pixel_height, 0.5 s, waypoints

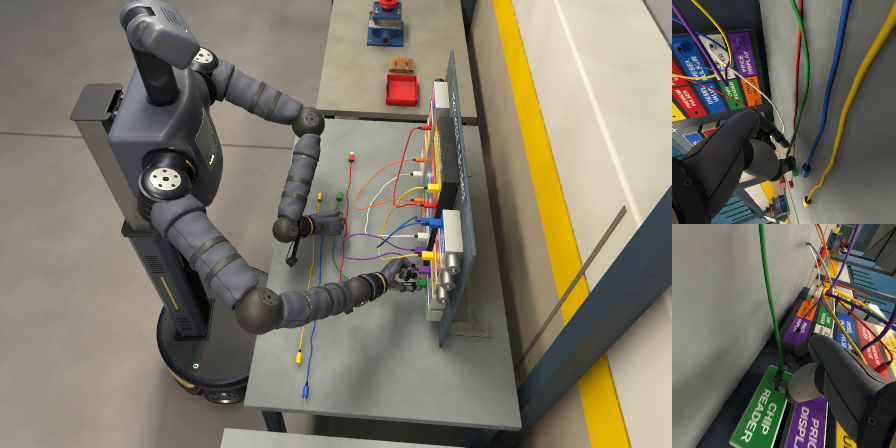R 219 1184 739, 90 44 -6, 4 6 100, 4, tips 17 34 124, 16 61 126, 6 45 63, -10 43 56, -22 42 51. L -11 1226 988, 14 58 80, -99 0 17, 6, tips 15 -32 124, 15 -62 125, 6 -44 74, -10 -41 66, -21 -39 59. Base. Camera 1260, 0 78 62, 100 0 0

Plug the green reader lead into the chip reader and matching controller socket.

R418282076500500500496t502535483i507464481m500500500r499500500l500500500 L333211050500500500499t500500500i499499500m500500500r500500500l501500500 B500500500
